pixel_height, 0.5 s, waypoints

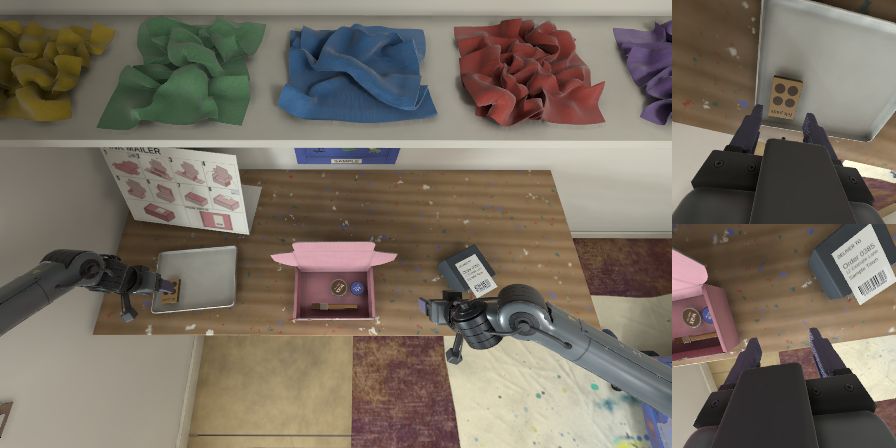R 264 757 71, 0 96 27, 100 0 1, 70. L -534 857 124, 0 100 0, 99 0 10, 59. Base. Camera 937, 0 93 36, 100 0 0

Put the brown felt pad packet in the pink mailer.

R436303180 L168290024 B500500500
